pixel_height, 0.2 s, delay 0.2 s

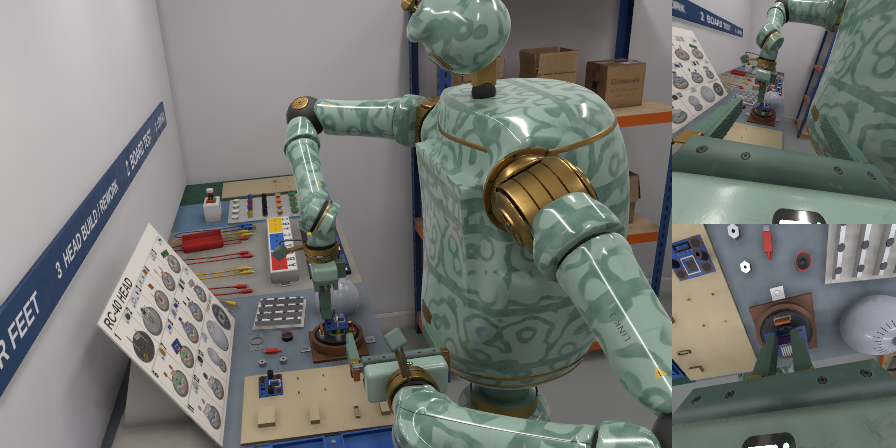R -65 628 1092, -2 100 1, -14 -1 99, 19. L 47 510 790, -13 1 99, 99 0 13, 110. Base. Camera 718, -3 37 93, 100 7 0

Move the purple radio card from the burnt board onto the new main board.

R325311085500500500495 L389336208500500500500 B500500500
